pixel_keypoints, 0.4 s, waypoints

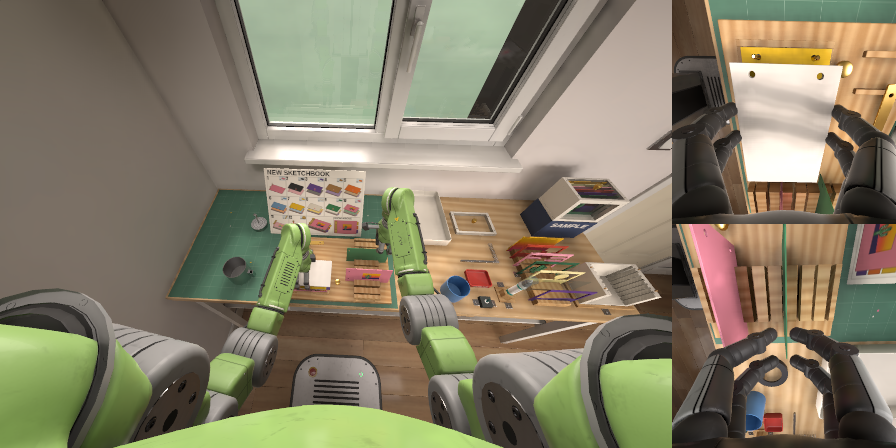R 176 83 838, 0 58 82, 5 -81 58, 13, tips 19 -14 146, 18 14 146, -18 14 147, -18 -14 146. L -118 183 859, 0 58 82, 6 -81 58, 102, tips 18 60 147, 18 -59 146, -18 -59 146, -18 59 146. Base. Head 2 55. Camera 886, 0 -58 -82

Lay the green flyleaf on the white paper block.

R551509526545538528544531519t500501500i500499500m500499500r500501500 L460550508466552502462591513t500497500i500509501m500507501r500490501 B500500500
